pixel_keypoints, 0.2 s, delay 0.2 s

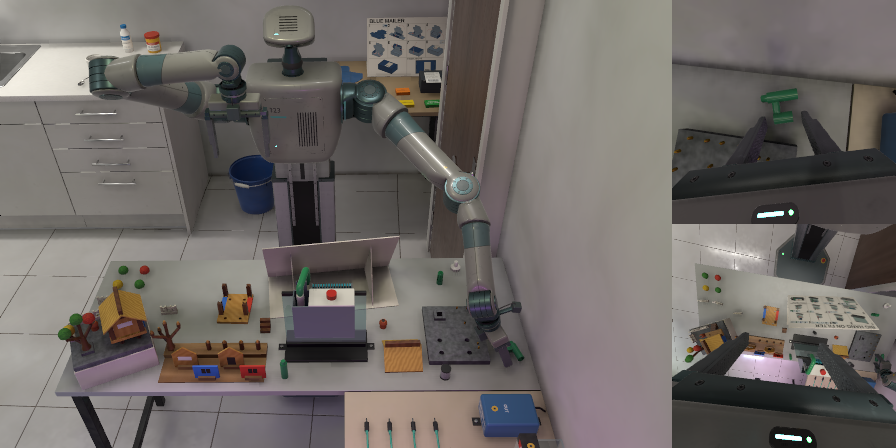R -256 -196 1683, 2 77 63, 100 -2 -2, 128. L 494 385 1843, 38 65 66, 26 61 -75, 64. Base. Camera 1491, -2 -77 -63

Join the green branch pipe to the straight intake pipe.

R400333500 L655659500665694513662687487 B500500500
